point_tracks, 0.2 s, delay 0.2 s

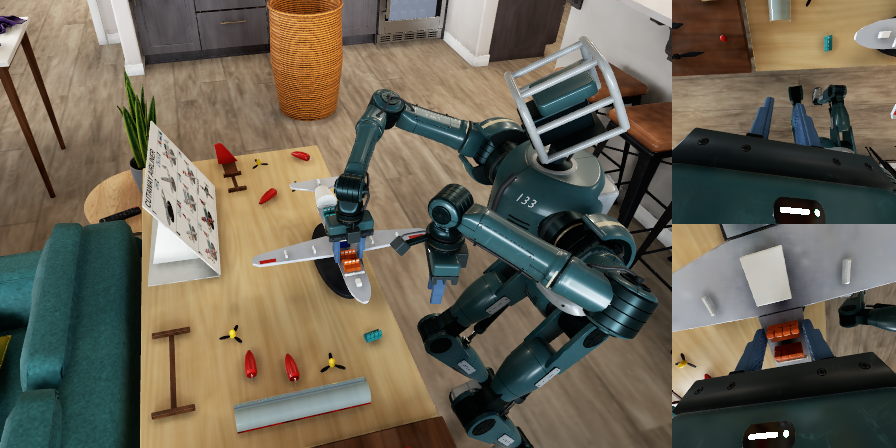R 32 79 1404, 0 77 64, 97 -16 20, 50. L 192 130 1072, -2 77 64, 1 -64 77, 29. Base. Camera 1069, 1 -77 -64
0: (348.5, 217.2, 1.327)
1: (334.2, 256.3, 1.397)
2: (360.8, 251.7, 1.411)
10: (442.6, 243.7, 0.996)
11: (432.4, 280.9, 1.091)
12: (435.5, 299.2, 1.053)
base: (0.000, 0.000, 0.000)

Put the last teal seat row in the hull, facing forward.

0: (349.8, 206.4, 1.298)
1: (335.3, 247.0, 1.367)
2: (362.4, 242.1, 1.381)
10: (442.7, 243.5, 0.996)
11: (432.5, 280.7, 1.091)
12: (435.6, 299.0, 1.053)
